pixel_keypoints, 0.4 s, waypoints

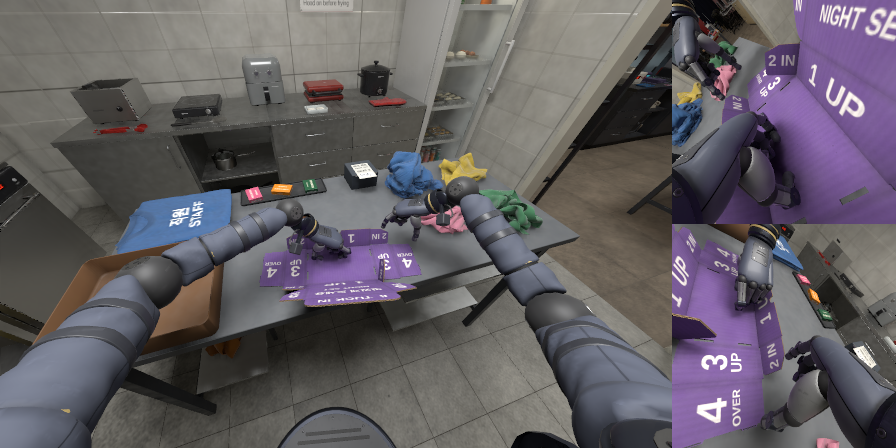R 201 24 717, -7 70 71, -88 -38 29, 60, tips 15 -5 124, 15 98 125, 6 44 75, -10 40 66, -21 39 60. L -17 114 718, 0 70 71, -100 5 -5, 29, tips 16 -17 107, 16 -77 107, 6 -44 74, -10 -40 66, -21 -39 60. Base. Camera 1418, 0 -72 -69

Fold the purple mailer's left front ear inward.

R574486512576534508550517513t500500500i500501500m500500500r500500500l500500500 L492524533483561526501560527t502505502i498490505m500500499l500500500
